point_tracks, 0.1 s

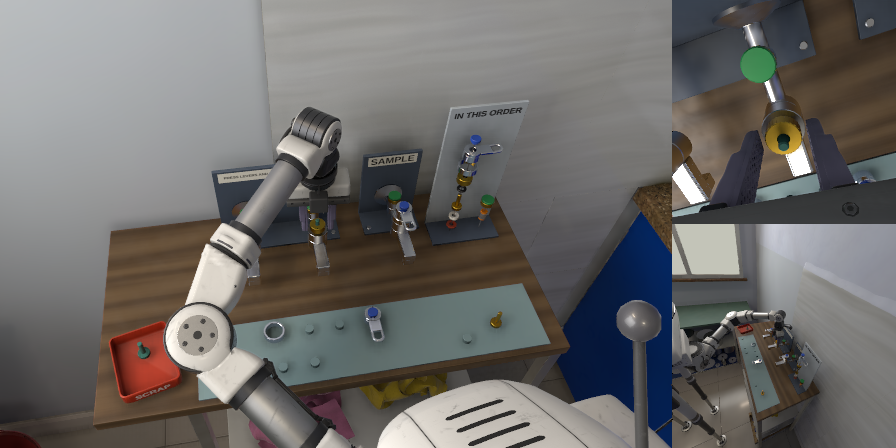R -35 -3 1064, -2 64 77, 100 -6 8, 38. Base. Camera 924, 3 -64 -76
0: (316.2, 176.8, 0.972)
1: (301.5, 222.4, 1.062)
2: (331.9, 220.5, 1.066)
base: (0.000, 0.000, 0.000)

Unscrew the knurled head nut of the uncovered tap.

0: (316.4, 176.9, 0.972)
1: (311.7, 220.4, 1.066)
2: (321.9, 222.6, 1.063)
